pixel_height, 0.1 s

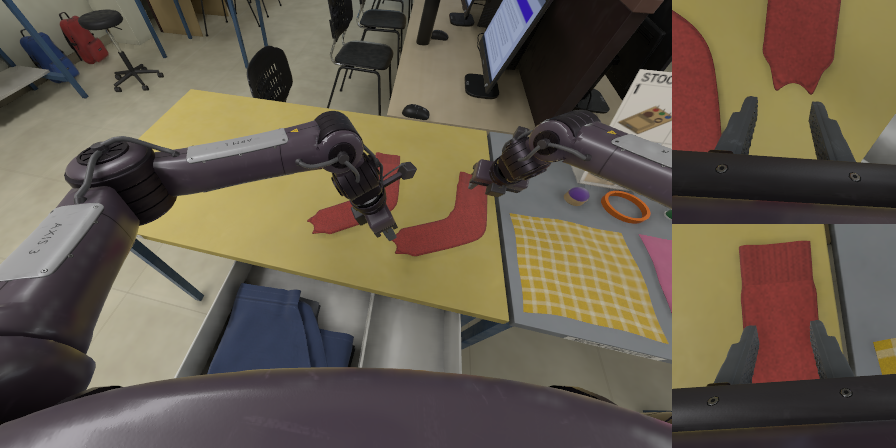R 397 531 488, 15 88 45, 95 0 -31, 45. L 117 511 347, 41 91 11, 28 0 -96, 45. Base. Head 0 55. Camera 739, 0 82 57, 100 0 0

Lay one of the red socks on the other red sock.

R479184202500501500500 L397227216500501500500 B500500500
